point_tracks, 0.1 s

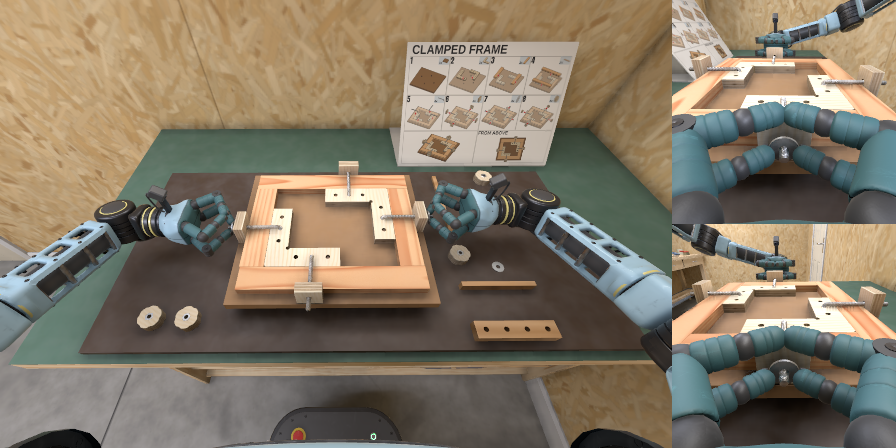R 182 -27 562, -100 1 0, -1 -79 62, 0, tips 19 -6 108, 19 7 108, -19 14 109, -19 -15 109. L -198 -5 544, 100 0 0, 0 79 -61, 0, tips 19 6 108, 19 -7 108, -19 -14 109, -19 15 110. Base. Head 0 52. Camera 528, 0 -61 -79
0: (484.1, 209.1, 0.562)
1: (425.9, 213.4, 0.556)
2: (423.8, 205.9, 0.568)
3: (0.019, -0.006, 0.108)
4: (0.019, 0.007, 0.108)
5: (-0.019, 0.014, 0.109)
6: (-0.019, -0.015, 0.109)
10: (172.5, 220.7, 0.543)
11: (232.8, 224.5, 0.537)
12: (235.0, 216.5, 0.550)
13: (0.019, 0.006, 0.108)
14: (0.019, -0.007, 0.108)
15: (-0.019, -0.014, 0.109)
16: (-0.019, 0.015, 0.110)
base: (0.000, 0.000, 0.000)
head: (-0.001, 0.907)

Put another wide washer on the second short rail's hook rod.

0: (482.5, 209.2, 0.562)
1: (424.3, 213.5, 0.556)
2: (422.2, 206.0, 0.568)
3: (0.019, -0.005, 0.108)
4: (0.019, 0.005, 0.107)
5: (-0.019, 0.010, 0.107)
6: (-0.019, -0.011, 0.107)
10: (174.5, 220.5, 0.543)
11: (234.7, 224.4, 0.537)
12: (236.9, 216.4, 0.550)
14: (0.019, -0.005, 0.107)
15: (-0.019, -0.010, 0.107)
16: (-0.019, 0.011, 0.107)
head: (0.001, 0.908)
